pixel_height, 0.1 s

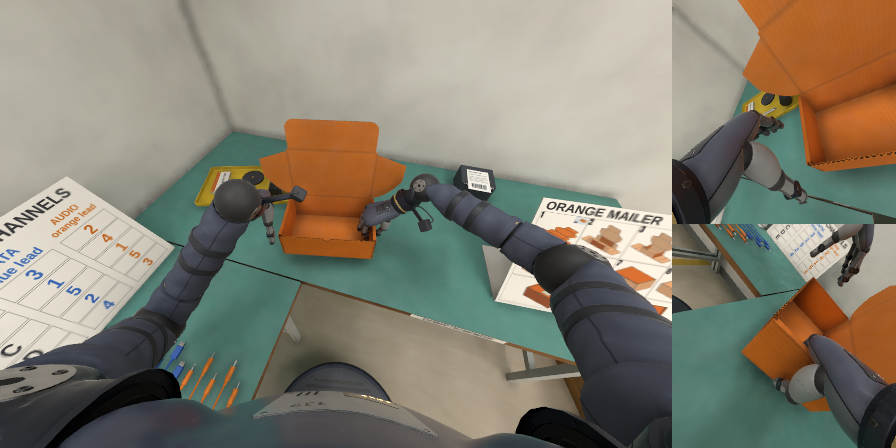R 110 579 412, -7 100 3, -100 -7 -6, 3, tips 16 38 123, 22 57 125, 5 55 124, -12 53 122, -28 55 109. L -175 463 374, 0 100 3, 24 3 -97, 96, tips 15 12 123, 21 -103 125, 4 -106 125, -13 -106 121, -27 -101 104. Base. Head 5 52. Camera 631, 0 78 62, 100 0 0

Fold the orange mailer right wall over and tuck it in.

R369235051500500500497t503531484i498483493m500492496r501495498l500501500 L251217166500487501500t500500500i501498500m500500500r500500500l499497498 B500500500
